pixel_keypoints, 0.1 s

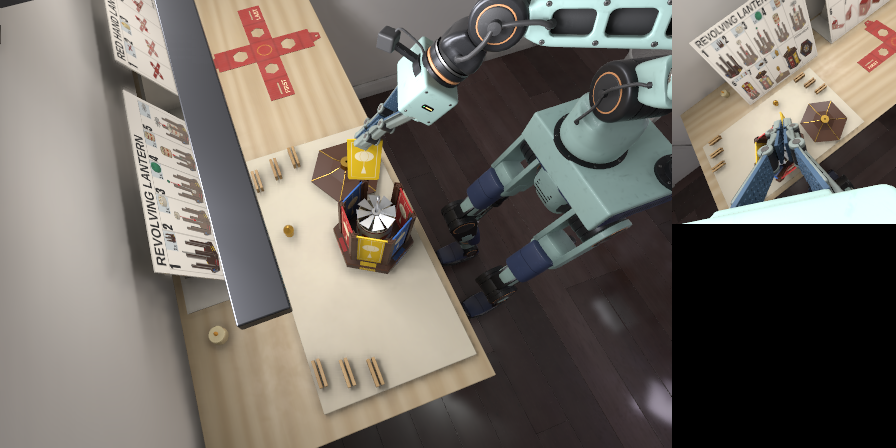R 51 -149 688, -51 35 79, 6 -90 43, 2. Base. Camera 893, -3 -42 -91

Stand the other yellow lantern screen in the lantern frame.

R590308520542369523544358519 B500500500
